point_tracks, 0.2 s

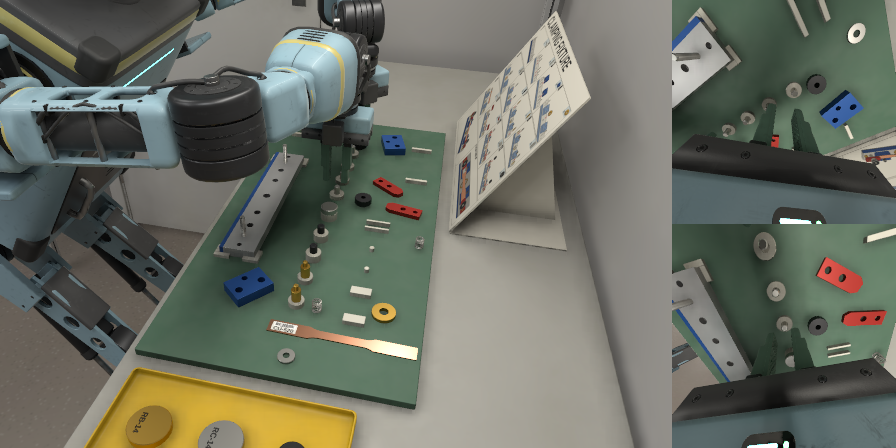R 0 -88 945, -3 80 60, 98 15 -15, 21. L 35 -174 1039, -3 80 60, 85 -30 44, 23. Base. Camera 1385, 3 -80 -61
0: (337.2, 108.6, 0.874)
1: (323.7, 171.1, 0.948)
2: (346.6, 174.2, 0.942)
10: (356.5, 71.3, 0.967)
11: (362.6, 129.3, 1.049)
12: (343.7, 134.5, 1.030)
base: (0.000, 0.000, 0.000)

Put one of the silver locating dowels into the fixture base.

0: (337.9, 108.8, 0.876)
1: (324.6, 170.9, 0.951)
2: (347.5, 174.0, 0.945)
10: (357.1, 72.1, 0.969)
11: (362.8, 129.5, 1.052)
12: (344.4, 135.0, 1.032)
